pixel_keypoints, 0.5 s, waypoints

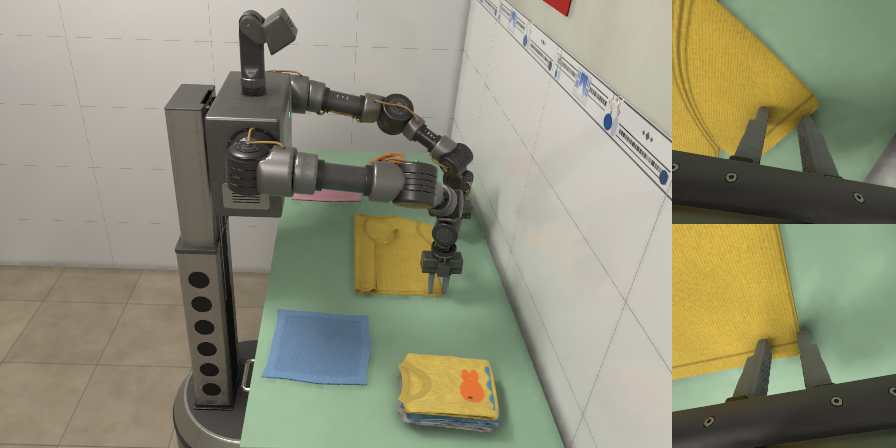R 293 189 1688, -4 85 53, 100 4 1, 28. L 378 33 1942, -3 85 53, 100 3 1, 31. Base. Camera 1838, 3 -85 -53

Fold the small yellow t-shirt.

R604546501591596501605597501 L615468501616514501605514501 B500500500
